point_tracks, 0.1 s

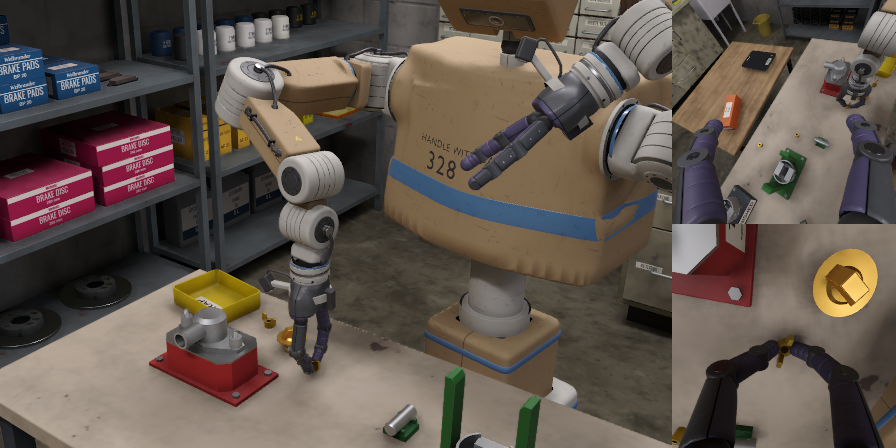R -38 216 1274, 1 92 38, 47 -34 82, 9, tips 0 -12 146, 0 13 146. L 160 -62 923, -78 59 20, 9 -20 97, 126, tips 0 75 146, 0 -74 147. Base. Camera 1526, 1 -92 -40
0: (309.3, 292.3, 1.228)
1: (306.3, 364.4, 1.262)
2: (315.4, 355.5, 1.286)
3: (0.000, -0.012, 0.146)
4: (0.000, 0.013, 0.146)
10: (562.7, 103.8, 0.899)
11: (470.2, 160.5, 0.994)
12: (479.7, 178.0, 0.851)
13: (0.000, 0.075, 0.146)
14: (0.000, -0.074, 0.147)
base: (0.000, 0.000, 0.000)

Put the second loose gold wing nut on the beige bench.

0: (309.1, 294.9, 1.230)
1: (307.6, 365.4, 1.268)
2: (313.8, 359.3, 1.284)
3: (0.000, 0.005, 0.138)
4: (0.000, -0.009, 0.135)
10: (562.9, 103.8, 0.899)
11: (470.4, 160.4, 0.994)
12: (479.9, 178.0, 0.851)
